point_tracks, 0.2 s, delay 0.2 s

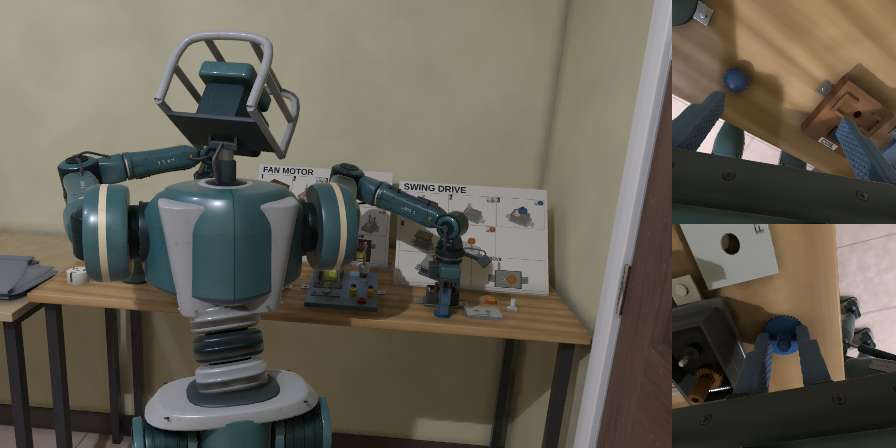R 263 204 1411, -5 96 26, -7 25 -96, 25. L -326 22 1490, -5 96 26, 96 -3 29, 110. Base. Camera 1390, 5 -96 -26
0: (447.6, 260.0, 1.380)
1: (441.4, 302.9, 1.432)
2: (443.5, 310.2, 1.389)
10: (208.5, 185.9, 1.459)
11: (234.2, 230.7, 1.509)
12: (182.8, 232.3, 1.471)
base: (0.000, 0.000, 0.000)

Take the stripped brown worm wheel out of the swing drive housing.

0: (447.9, 255.4, 1.378)
1: (441.8, 298.6, 1.430)
2: (443.9, 305.8, 1.387)
10: (208.5, 185.8, 1.459)
11: (234.2, 230.6, 1.509)
12: (182.8, 232.2, 1.471)
